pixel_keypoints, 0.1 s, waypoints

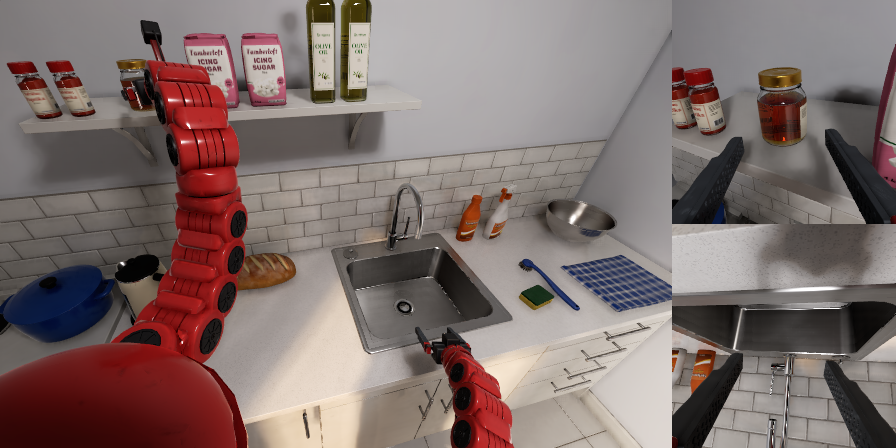R 281 308 797, 1 -6 100, -100 -1 1, 80. L -384 -276 580, -64 -30 70, 75 -40 52, 80. Camera 1735, 0 -81 -58

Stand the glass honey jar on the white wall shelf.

R613691501614659501579658500 L329300480342299486290311484
